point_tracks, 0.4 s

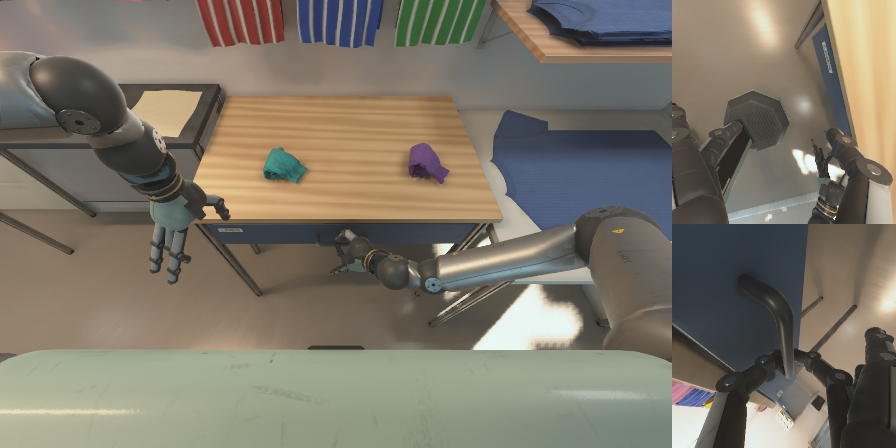R 9 56 755, -52 -22 82, 0 97 26, 3, tips 0 -8 144, 23 92 138, 0 13 146, -23 91 139. L -276 24 536, -1 55 84, 46 -74 49, 99, tips 0 59 145, 23 -103 129, 0 -57 147, -23 -103 129. Base. Head 0 57. Camera 1391, 0 -54 -84
0: (362.9, 255.0, 0.656)
1: (338.2, 238.2, 0.752)
2: (338.1, 245.6, 0.758)
3: (0.000, -0.008, 0.144)
4: (0.023, 0.092, 0.138)
5: (0.000, 0.013, 0.146)
6: (-0.023, 0.091, 0.139)
10: (174.5, 198.6, 0.435)
11: (223.4, 213.8, 0.565)
12: (183.1, 256.9, 0.507)
13: (0.000, 0.059, 0.145)
14: (0.023, -0.103, 0.129)
15: (0.000, -0.057, 0.147)
16: (-0.023, -0.103, 0.129)
base: (0.000, 0.000, 0.000)
head: (0.001, 1.002)

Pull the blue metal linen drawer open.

0: (363.3, 257.2, 0.651)
1: (338.3, 240.6, 0.748)
2: (338.3, 247.0, 0.753)
3: (0.000, 0.019, 0.127)
4: (0.023, 0.080, 0.144)
5: (0.000, -0.028, 0.118)
6: (-0.023, 0.089, 0.140)
10: (174.5, 198.6, 0.435)
11: (223.4, 213.7, 0.565)
12: (183.0, 256.9, 0.507)
13: (0.000, 0.060, 0.145)
head: (0.001, 1.000)
